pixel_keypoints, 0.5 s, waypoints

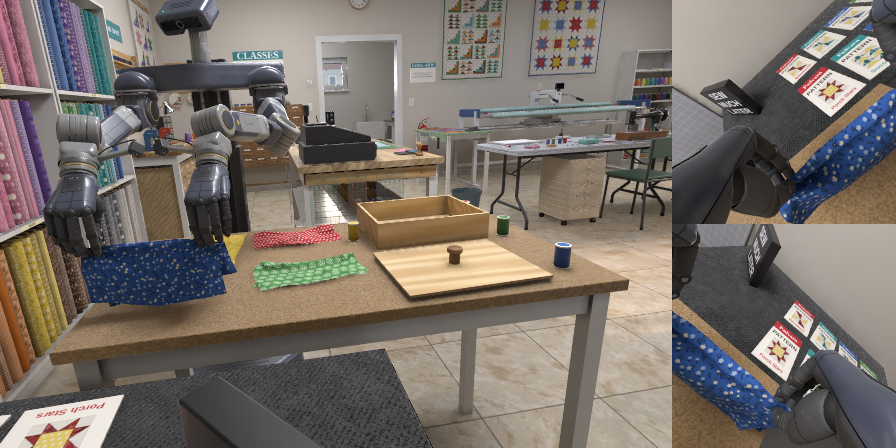R -443 47 726, 5 96 28, 26 25 -93, 0, tips 15 38 123, 21 51 126, 4 51 125, -13 47 122, -28 49 109. L -247 28 753, 5 96 28, -6 -28 96, 0, tips 15 -43 123, 21 -55 125, 4 -54 124, -12 -50 121, -27 -52 109. Base. Camera 360, -5 -96 -28

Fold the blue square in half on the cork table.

R249447522264539519261544519t501506498i499494498m500499500r500500500l500500500 L363434522373522522371529516t501495498i500504499m500499499r500500500l500499500 B500501500
